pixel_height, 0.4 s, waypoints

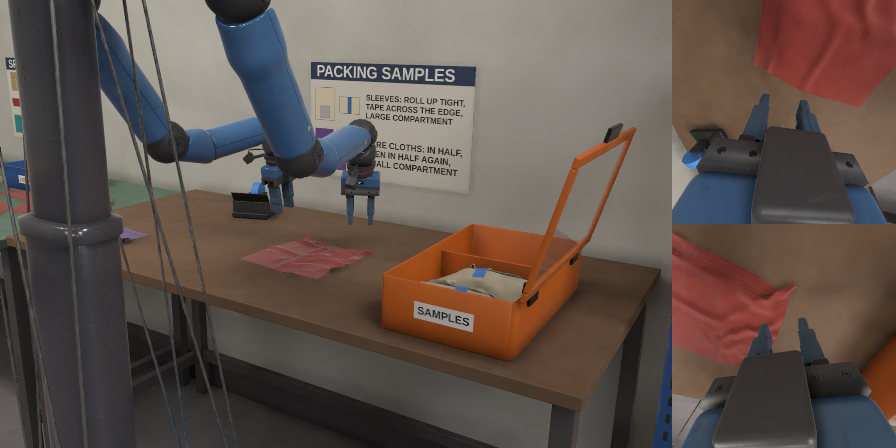R 65 448 1668, 2 99 17, 100 0 -10, 40. L -142 446 1789, 9 99 13, -54 15 -82, 40. Base. Camera 560, 0 27 96, 100 0 0

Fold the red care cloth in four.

R357217117496470497500 L277204119496500502500 B500500500
